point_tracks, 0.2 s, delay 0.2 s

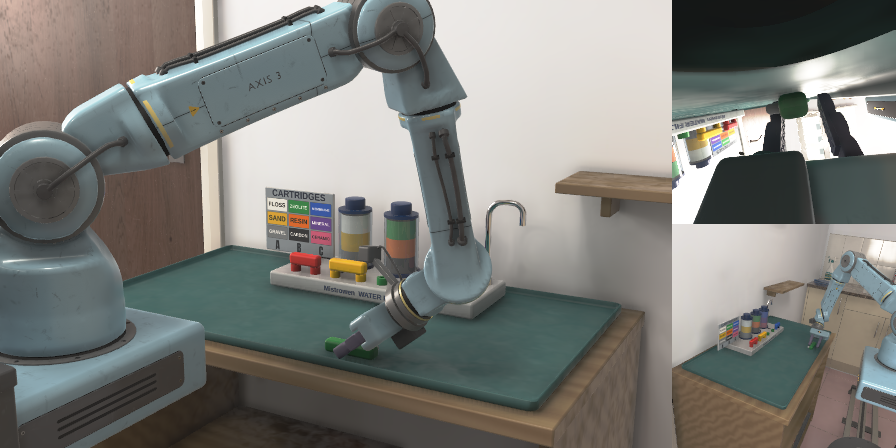R 30 163 1213, -65 54 53, -52 19 -83, 34. Base. Camera 445, 0 -98 -22
0: (417.0, 297.4, 1.149)
1: (365.9, 334.1, 1.235)
2: (346.8, 345.8, 1.190)
base: (0.000, 0.000, 0.000)

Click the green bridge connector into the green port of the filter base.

0: (416.9, 297.8, 1.148)
1: (362.0, 336.8, 1.225)
2: (350.7, 343.7, 1.198)
